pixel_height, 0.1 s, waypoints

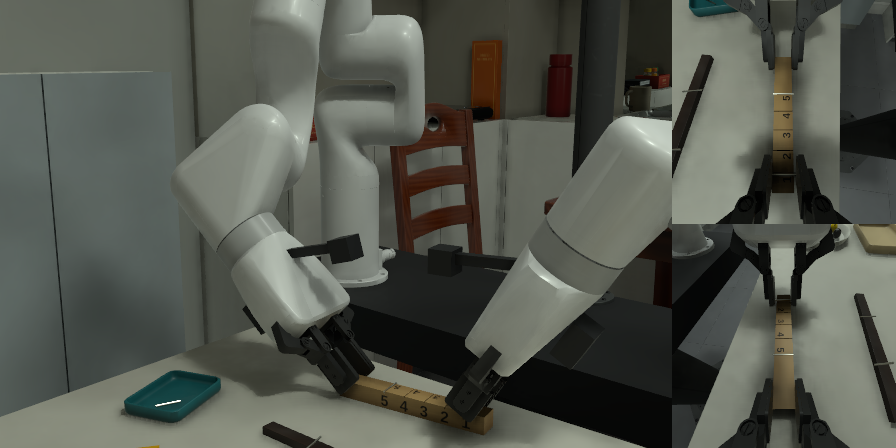R 5 308 751, 60 69 -41, -56 0 -83, 21. L 131 299 669, -43 86 28, 55 0 83, 24. Camera 340, 0 21 98, 100 1 0

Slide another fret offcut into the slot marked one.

R343362032500500500479 L477386041500500500476
